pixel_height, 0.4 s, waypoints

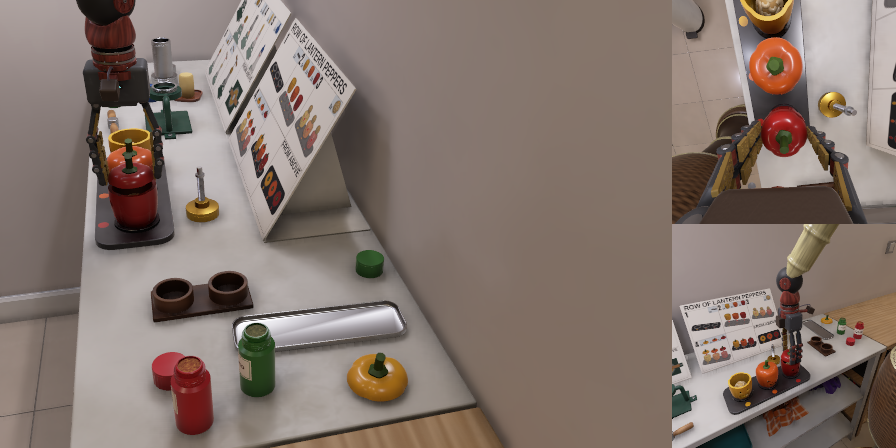R -322 516 1007, 0 100 0, 98 0 20, 72. Camera 630, 2 52 85, 100 -4 0

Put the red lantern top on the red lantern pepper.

R128168112500500500494
